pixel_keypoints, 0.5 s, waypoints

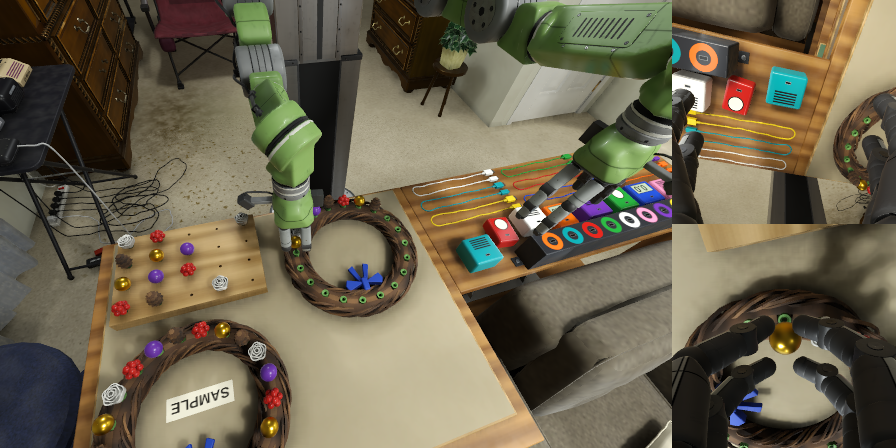R -82 28 616, -6 59 81, -15 -80 58, 12, tips 19 -14 147, 18 14 147, -18 15 146, -18 -15 146. L 383 -32 510, -6 58 81, -88 36 -32, 126, tips 18 74 147, 18 -74 147, -18 -74 147, -18 74 147. Base. Camera 627, 6 -59 -81

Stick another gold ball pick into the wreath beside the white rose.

R465458497468521503467510492t500508500i500491500m500492500r500508500 L781387500 B500500500
